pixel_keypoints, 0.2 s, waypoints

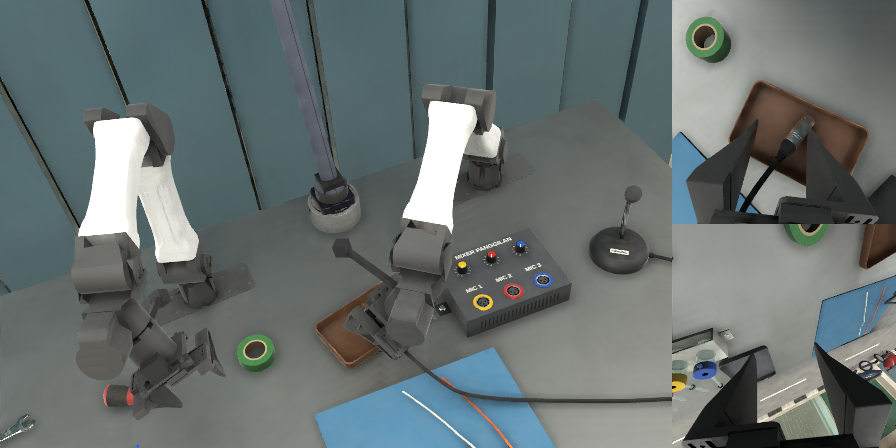R -200 235 1081, 54 75 39, 82 -58 -2, 75. L 41 149 1236, -33 54 78, 64 -47 60, 64. Camera 1035, -12 -69 -71

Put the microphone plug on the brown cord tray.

R311654500 L554552482543586486507631479
